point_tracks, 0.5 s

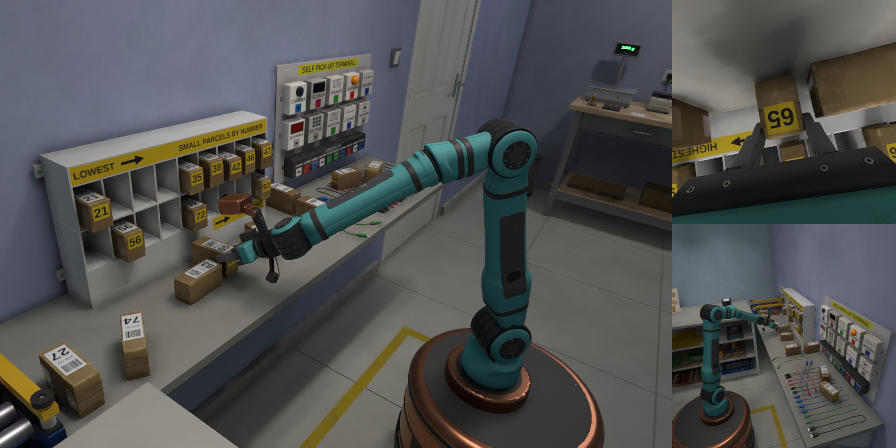R -284 78 1241, -80 19 56, -48 36 -80, 51. Base. Camera 728, 9 -89 -46
0: (260.1, 244.7, 1.174)
1: (236.5, 246.9, 1.270)
2: (218.8, 258.0, 1.213)
base: (0.000, 0.000, 0.000)

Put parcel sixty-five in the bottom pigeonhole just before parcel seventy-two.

0: (281.9, 223.5, 1.112)
1: (263.2, 239.5, 1.213)
2: (245.8, 249.8, 1.160)
